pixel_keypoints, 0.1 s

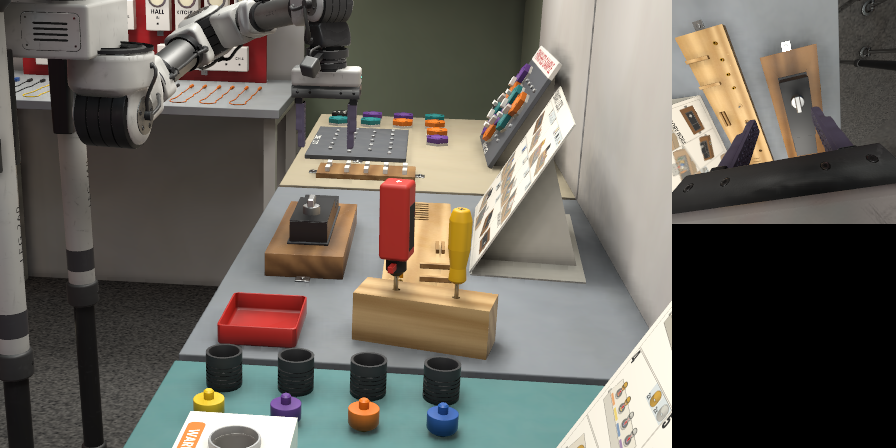R -16 -139 1633, -2 96 29, -100 -4 8, 70. Base. Camera 1405, 2 -96 -28

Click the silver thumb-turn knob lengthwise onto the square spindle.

done
